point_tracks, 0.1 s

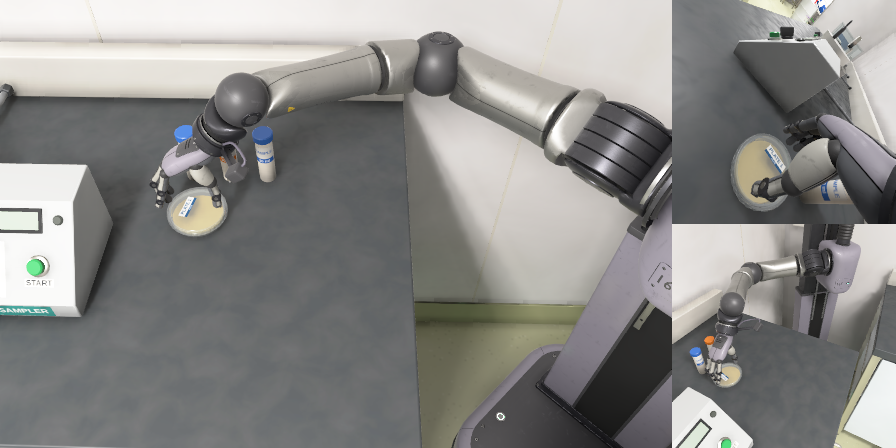R -218 -34 939, 1 68 73, -100 -1 3, 68, tips 13 1 105, 17 88 105, 3 77 105, -11 76 102. Camera 747, -1 -64 -77
0: (174.0, 137.9, 0.851)
1: (219.3, 200.3, 0.938)
2: (160.9, 199.8, 0.940)
3: (0.013, 0.001, 0.105)
4: (0.017, 0.088, 0.105)
5: (0.003, 0.077, 0.105)
6: (-0.011, 0.076, 0.102)

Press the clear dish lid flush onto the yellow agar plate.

0: (174.9, 140.3, 0.855)
1: (212.4, 202.1, 0.942)
2: (169.3, 201.7, 0.944)
3: (0.014, 0.020, 0.105)
4: (0.017, 0.075, 0.108)
5: (0.003, 0.071, 0.105)
6: (-0.011, 0.077, 0.102)
